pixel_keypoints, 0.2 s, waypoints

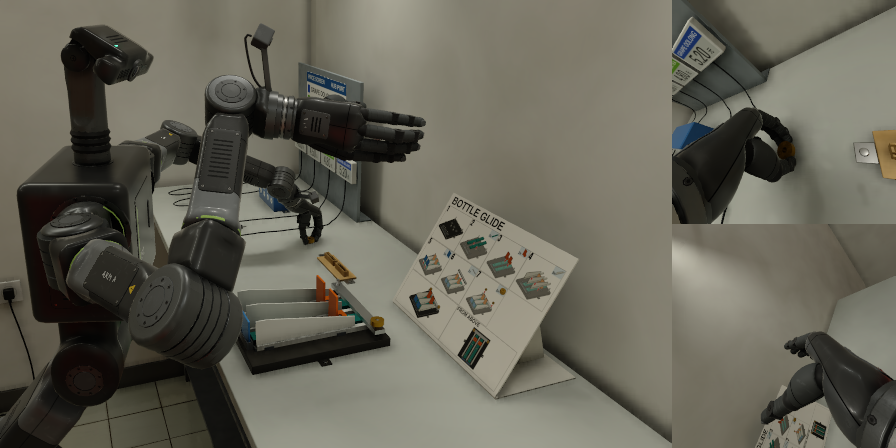R 73 -154 917, 75 -11 65, 64 35 -68, 96, tips 15 -12 123, 21 106 124, 4 106 125, -13 107 122, -28 104 102. L -78 44 1907, -1 94 35, -61 27 -75, 21, tips 15 -29 124, 24 -64 125, 6 -67 125, -10 -40 62, -21 -40 56. Base. Camera 721, 2 -94 -35

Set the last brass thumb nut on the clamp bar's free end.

R486340499523325499579354499 L473463500471522503476518497t502482494i499508498m500507497r500500497l500500498 B500500500
